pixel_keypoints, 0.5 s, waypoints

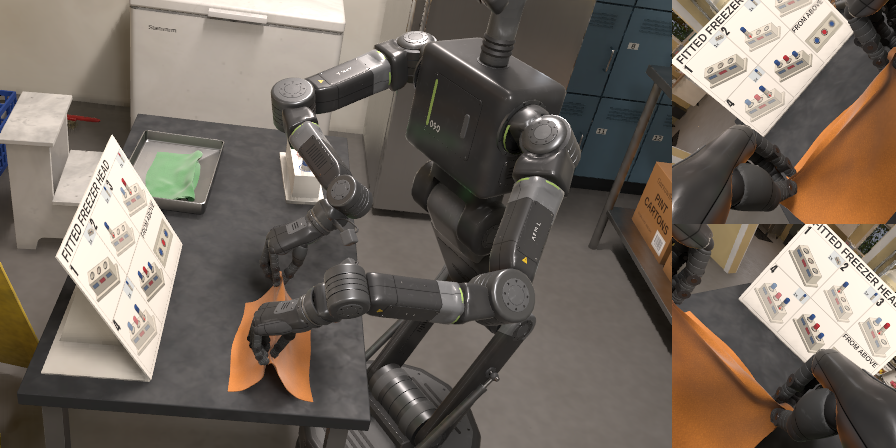R -114 109 1516, -23 82 52, -95 -7 -31, 0, tips 14 37 125, 22 52 126, 4 53 127, -13 47 121, -28 49 109. L -115 224 1349, -20 81 56, 94 32 -13, 0, tips 16 -41 125, 22 -57 127, 3 -54 126, -13 -47 122, -28 -49 109. Base. Camera 1033, 14 -82 -55

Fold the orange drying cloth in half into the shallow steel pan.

R448433487441510488435510488t502510497i499492497m500496498r500500500l500500500 L459526492454608493443604491t500492497i499508497m500504498r500500500l500500500 B500500500
